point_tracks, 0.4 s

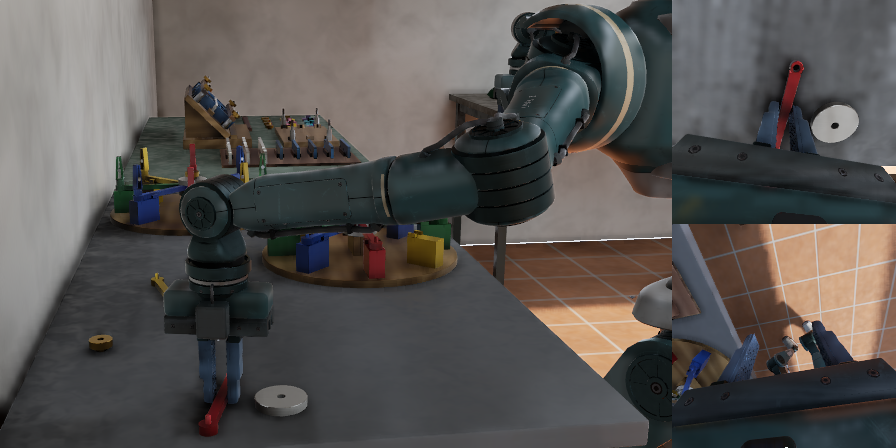R 369 -175 1722, -1 97 25, 99 -4 17, 69. L -126 184 961, -1 97 24, 100 2 -7, 15. Base. Camera 427, 0 -97 -24
0: (524.4, 74.0, 1.691)
1: (499.2, 135.5, 1.714)
2: (541.8, 134.7, 1.729)
10: (218.0, 286.0, 0.931)
11: (236.6, 389.6, 0.959)
12: (205.3, 388.4, 0.962)
base: (0.000, 0.000, 0.000)

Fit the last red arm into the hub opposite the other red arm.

0: (524.5, 74.0, 1.691)
1: (499.2, 135.5, 1.714)
2: (541.9, 134.6, 1.729)
10: (217.8, 281.5, 0.930)
11: (229.8, 385.3, 0.958)
12: (212.0, 384.5, 0.960)
